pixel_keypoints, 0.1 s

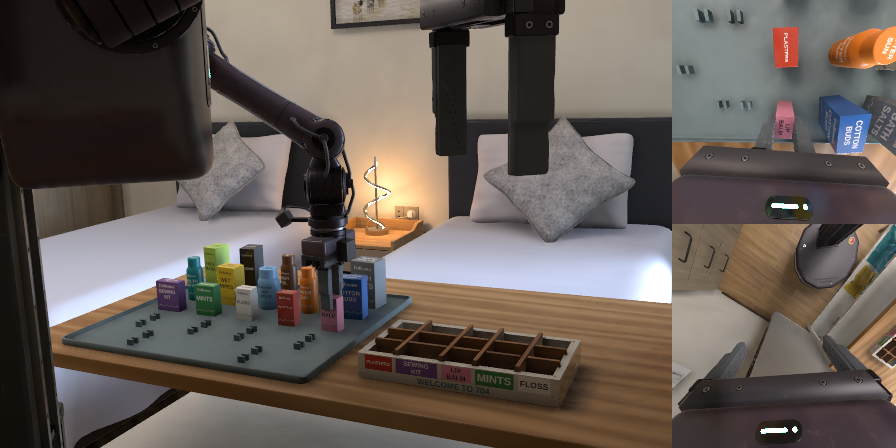R 92 -49 471, 4 98 19, -20 -18 96, 110. L -8 136 1351, 4 98 19, 51 -19 84, 23. Base. Camera 448, -4 -98 -19

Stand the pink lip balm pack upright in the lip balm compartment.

R647109500 L492508499500602497489611501 B500500500
